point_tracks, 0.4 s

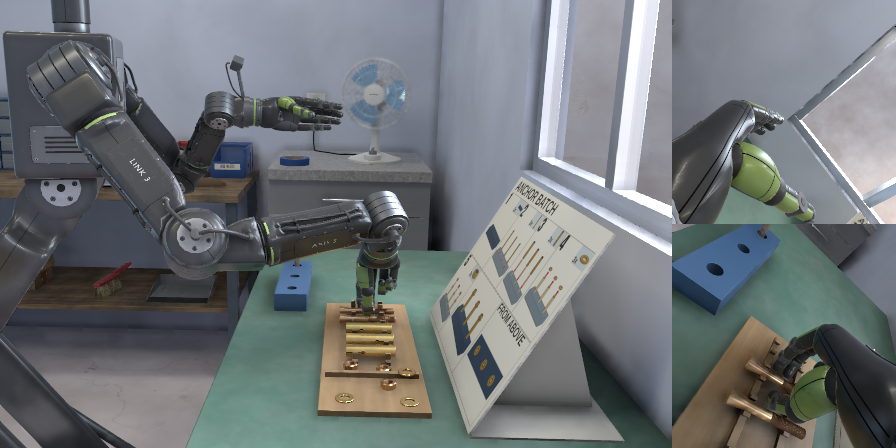R 55 153 1188, -3 97 23, 1 -23 97, 22, tips 15 28 124, 24 65 125, 6 65 125, -10 40 66, -22 39 60. L -26 -239 1404, 87 22 -44, -49 24 -84, 96, tips 15 12 123, 21 -106 124, 4 -106 125, -13 -107 122, -28 -104 102. Base. Camera 441, 2 -97 -23
0: (368.5, 243.9, 1.160)
1: (366.0, 312.4, 1.168)
2: (365.2, 304.0, 1.209)
3: (0.015, 0.028, 0.124)
4: (0.024, 0.065, 0.125)
5: (0.006, 0.065, 0.125)
6: (-0.010, 0.040, 0.066)
7: (-0.022, 0.039, 0.060)
10: (276.0, 103.0, 1.457)
11: (308.7, 113.6, 1.356)
12: (336.1, 108.3, 1.453)
13: (0.015, 0.012, 0.123)
14: (0.021, -0.106, 0.124)
15: (0.004, -0.106, 0.125)
16: (-0.013, -0.107, 0.122)
17: (-0.028, -0.104, 0.102)
base: (0.000, 0.000, 0.000)

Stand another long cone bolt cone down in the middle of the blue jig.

0: (368.8, 242.5, 1.159)
1: (366.1, 311.0, 1.167)
2: (365.3, 302.8, 1.208)
3: (0.015, 0.029, 0.125)
7: (-0.021, 0.039, 0.060)
10: (276.2, 103.1, 1.457)
11: (309.0, 113.7, 1.356)
12: (336.3, 108.4, 1.453)
